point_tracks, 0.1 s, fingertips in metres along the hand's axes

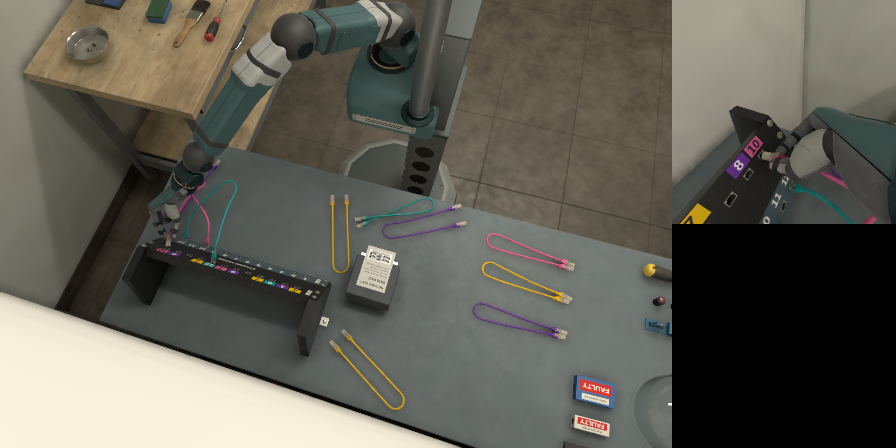R -436 27 1208, 4 91 42, -97 -6 23, 1, tips 16 36 124, 16 59 126, 6 45 62. Base. Camera 2090, -5 -38 -93
0: (159.2, 190.2, 1.158)
1: (171.8, 233.5, 1.206)
2: (164.7, 233.0, 1.211)
3 thumb: (0.016, 0.036, 0.124)
4 index: (0.016, 0.059, 0.126)
5 middle: (0.006, 0.045, 0.062)
base: (0.000, 0.000, 0.000)

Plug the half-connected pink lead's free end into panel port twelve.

0: (159.0, 190.3, 1.158)
1: (171.6, 233.6, 1.206)
2: (164.7, 233.1, 1.211)
3 thumb: (0.016, 0.046, 0.121)
4 index: (0.017, 0.048, 0.123)
5 middle: (0.006, 0.045, 0.063)
